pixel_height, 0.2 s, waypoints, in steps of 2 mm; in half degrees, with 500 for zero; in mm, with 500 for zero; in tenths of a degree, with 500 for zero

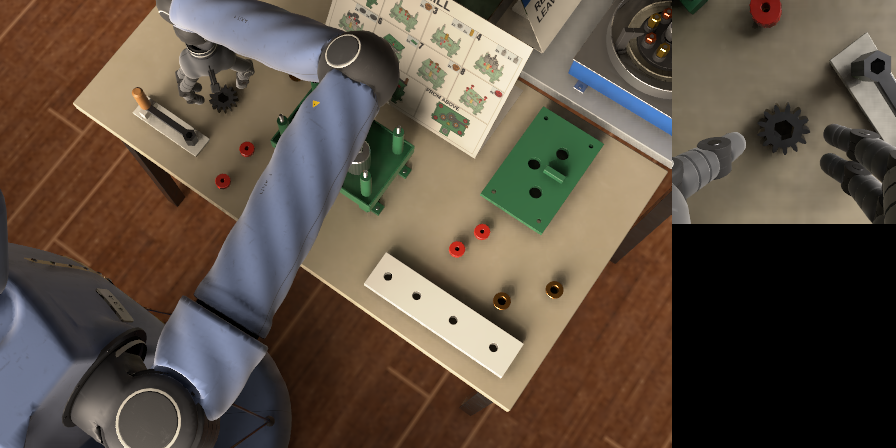R -333 1685 792, 0 100 -1, -97 -1 -23, 72, tips 0 -48 176, 15 46 178, -15 47 178. Base. Camera 2509, -5 96 28, 100 5 0

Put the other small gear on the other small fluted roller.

R218086412501500500501t500500500i500500500m500500500 B500500500
